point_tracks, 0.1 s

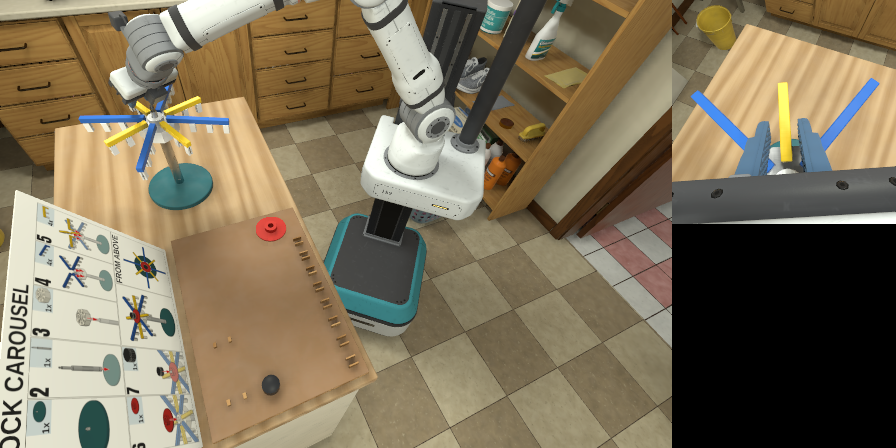R -423 -271 760, -57 10 81, 62 -59 51, 26. Base. Camera 1605, 9 -60 -80
0: (145.3, 71.7, 0.662)
1: (127.8, 101.2, 0.748)
2: (147.3, 92.5, 0.772)
base: (0.000, 0.000, 0.000)

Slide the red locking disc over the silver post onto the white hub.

0: (149.3, 54.7, 0.630)
1: (122.4, 92.3, 0.706)
2: (154.8, 76.8, 0.746)
